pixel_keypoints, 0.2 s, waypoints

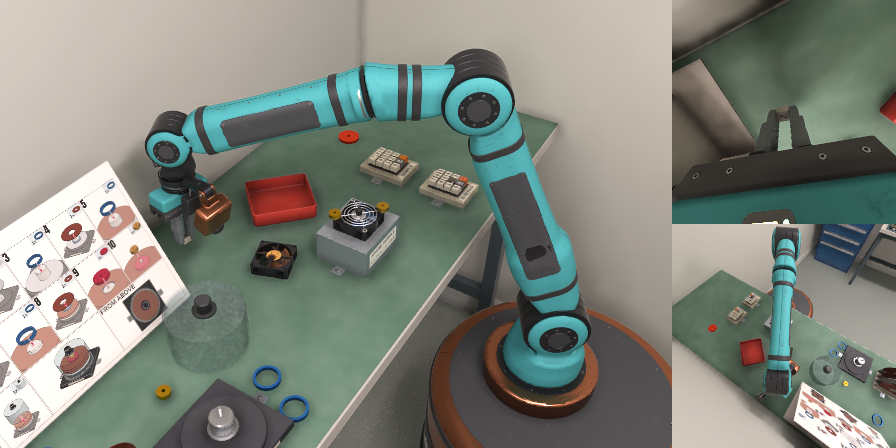R -306 21 1462, -3 79 62, 65 -46 61, 16. Base. Camera 1817, -1 -76 -65

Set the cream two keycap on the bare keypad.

R400407507397484510410478504 B500500500
